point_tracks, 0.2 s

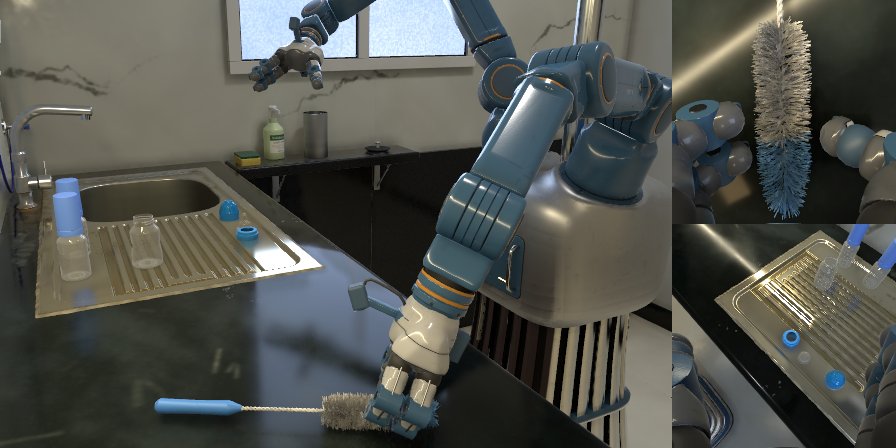R -103 -307 1276, -30 79 -54, -93 -12 35, 115, tips 0 -72 116, 15 70 117, -15 70 117. L 56 188 635, -41 90 17, 4 -16 99, 44, tips 0 34 108, 15 -33 109, -15 -33 109. Camera 402, 0 -95 -30
0: (305.3, 43.9, 1.341)
1: (315.6, 80.3, 1.253)
2: (258.8, 77.9, 1.300)
3: (0.000, -0.072, 0.116)
4: (0.015, 0.070, 0.117)
5: (-0.015, 0.070, 0.117)
10: (437.3, 300.7, 0.615)
11: (386.8, 386.5, 0.667)
12: (389.3, 413.8, 0.604)
13: (0.000, 0.034, 0.108)
14: (0.015, -0.033, 0.109)
15: (-0.015, -0.033, 0.109)

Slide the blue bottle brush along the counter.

0: (305.3, 43.9, 1.341)
1: (315.7, 80.3, 1.253)
2: (258.8, 77.9, 1.300)
10: (432.9, 310.4, 0.618)
11: (382.7, 395.3, 0.669)
12: (385.0, 423.3, 0.606)
13: (0.000, 0.034, 0.107)
